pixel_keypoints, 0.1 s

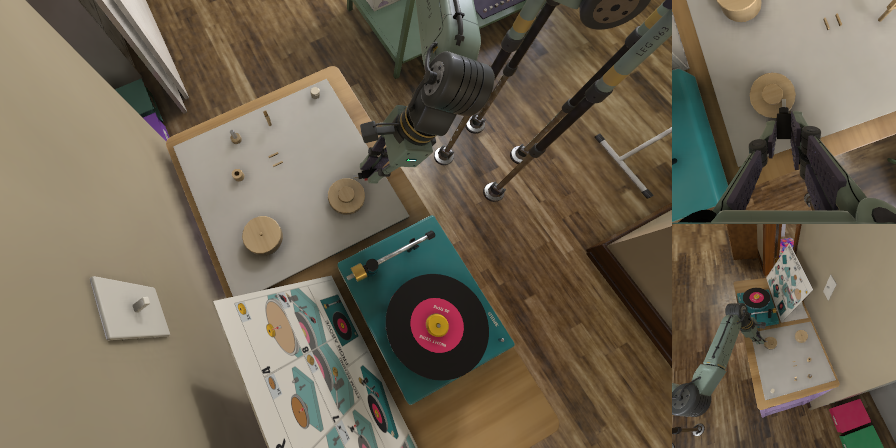R 76 -106 656, -33 31 89, -13 -95 29, 17. Base. Camera 683, -4 -29 -96

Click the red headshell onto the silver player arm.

R591372482558434485555420478
